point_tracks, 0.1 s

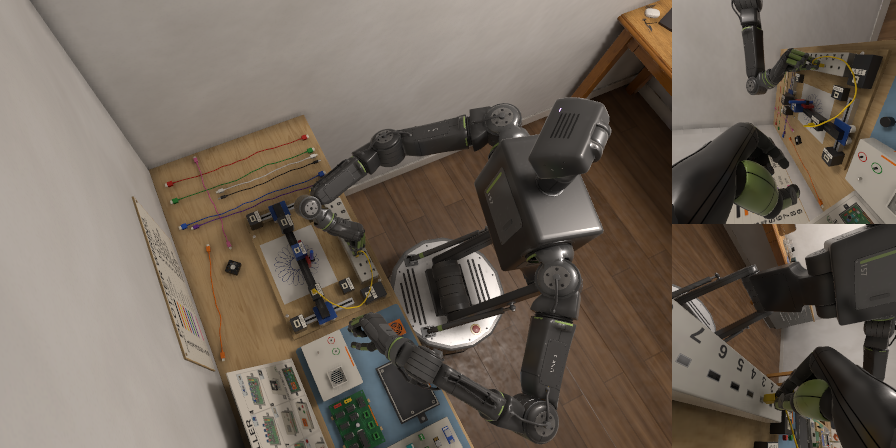R 61 84 1425, 20 81 54, 98 -18 -9, 0, tips 12 44 125, 16 56 127, 6 46 64, -10 43 56, -22 42 51. L 45 280 1161, -68 38 62, 17 91 -37, 12, tips 15 -28 124, 15 -66 126, 7 -43 74, -10 -40 66, -21 -39 60. Base. Camera 1424, 3 -38 -92
0: (347.5, 218.1, 1.360)
1: (351.6, 250.9, 1.426)
2: (358.0, 249.7, 1.424)
3: (0.012, 0.044, 0.125)
4: (0.016, 0.056, 0.127)
5: (0.006, 0.046, 0.064)
6: (-0.010, 0.043, 0.056)
7: (-0.022, 0.042, 0.051)
10: (389.4, 323.5, 1.086)
11: (354.2, 341.8, 1.155)
12: (351.8, 329.0, 1.167)
13: (0.015, -0.028, 0.124)
14: (0.015, -0.066, 0.126)
15: (0.007, -0.043, 0.074)
16: (-0.010, -0.040, 0.066)
17: (-0.021, -0.039, 0.060)
base: (0.000, 0.000, 0.000)

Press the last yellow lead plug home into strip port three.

0: (346.2, 219.5, 1.365)
1: (351.3, 251.5, 1.433)
2: (357.6, 250.1, 1.431)
3: (0.016, 0.058, 0.121)
4: (0.019, 0.039, 0.122)
5: (0.006, 0.045, 0.063)
6: (-0.011, 0.043, 0.056)
7: (-0.022, 0.042, 0.052)
10: (389.1, 323.7, 1.086)
11: (353.9, 341.9, 1.155)
12: (351.6, 329.3, 1.167)
15: (0.006, -0.044, 0.074)
17: (-0.022, -0.039, 0.059)
